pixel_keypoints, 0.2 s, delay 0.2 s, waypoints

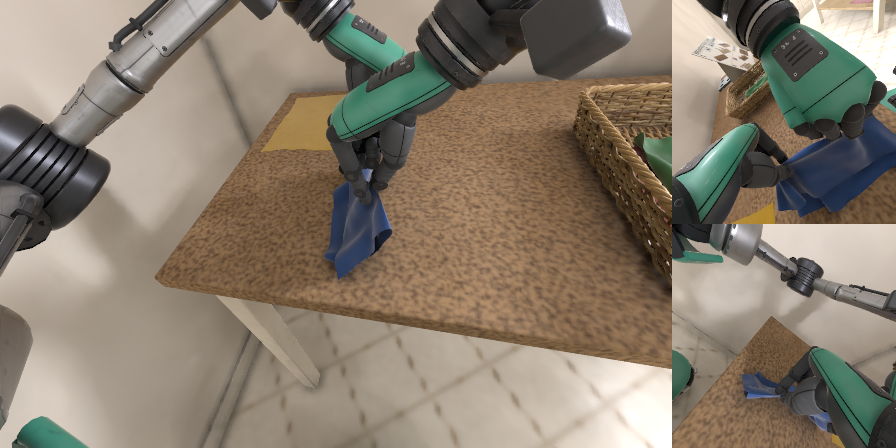R 35 -33 297, 7 66 74, -97 -12 20, 0, tips 6 45 123, 17 49 125, 6 45 63, -10 43 56, -22 42 51. L 56 -120 370, 7 66 75, -98 -11 19, 0, tips 15 -41 126, 16 -55 127, 6 -45 63, -10 -43 56, -22 -42 51. Base. Head 22 28. Camera 1097, -14 -66 -73

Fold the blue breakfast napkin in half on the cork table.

R537284505545458502523454505t511510497i502488495m500500501r500500500l501499501 L546216504535369503549370503t501482494i503518493m500500500r500500500l501500501 B500501500 E500500
